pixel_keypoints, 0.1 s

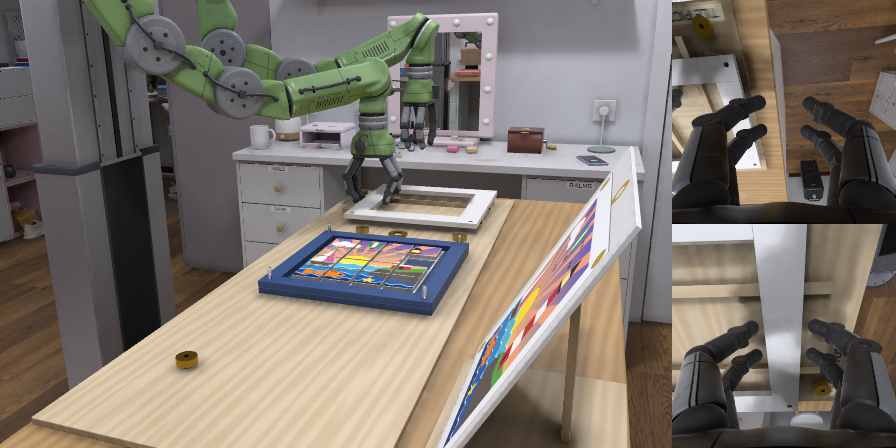R 82 -62 1460, 3 96 28, -93 -8 35, 52, tips 18 -34 146, 18 34 147, -18 34 147, -18 -34 146. L 202 -201 1606, 3 96 29, 45 -27 85, 39, tips 18 27 147, 18 -28 146, -18 -28 146, -18 28 147. Base. Camera 400, -3 -96 -29

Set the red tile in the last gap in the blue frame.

R535381501549462502523459500t500505500i500495500m500495500r500505500 L582301500t500501500i500500500m500500500r500500500 B500500500
